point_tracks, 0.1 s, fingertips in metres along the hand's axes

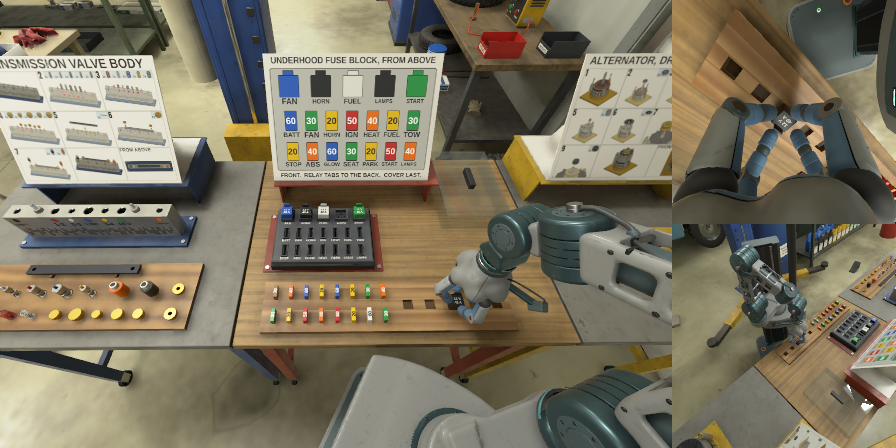R 277 163 637, 0 58 81, -100 -1 1, 33, tips 0 -26 157, 26 0 157, 0 26 158, -26 0 157. Base. Head 29 54. Camera 676, 0 -58 -81
0: (482.4, 272.4, 0.540)
1: (471.9, 296.6, 0.637)
2: (448.1, 296.4, 0.637)
3 thumb: (0.000, -0.026, 0.157)
4 index: (0.026, 0.000, 0.157)
5 middle: (0.000, 0.026, 0.158)
6 ring: (-0.026, 0.000, 0.157)
base: (0.000, 0.000, 0.000)
head: (0.505, 0.950)

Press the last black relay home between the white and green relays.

0: (479.3, 275.7, 0.551)
1: (469.6, 298.9, 0.648)
2: (446.0, 298.7, 0.649)
3 thumb: (0.000, -0.026, 0.158)
4 index: (0.026, 0.000, 0.158)
6 ring: (-0.026, 0.000, 0.158)
